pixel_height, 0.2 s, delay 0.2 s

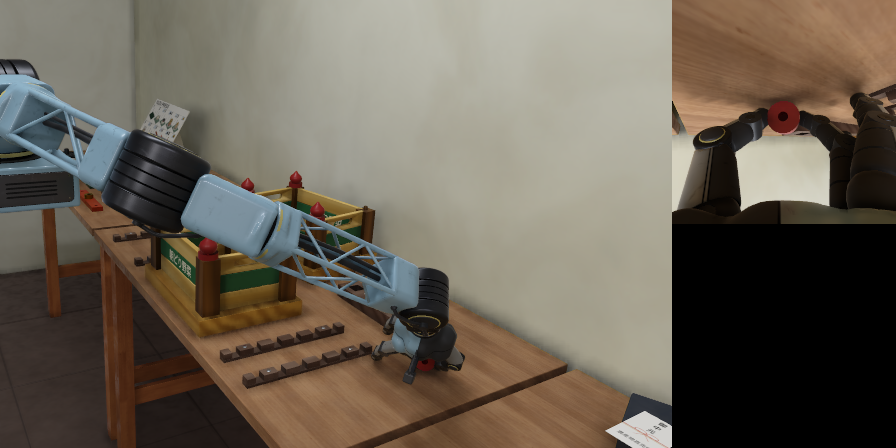R 227 616 1114, 18 74 64, -91 -12 40, 31, tips 0 -29 175, 30 95 177, 0 26 177, -30 94 176. Base. Camera 648, 2 30 95, 100 -7 0

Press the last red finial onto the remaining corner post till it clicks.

R424361023500500500487t500499500i500500500m500500501r500500500 B500500500
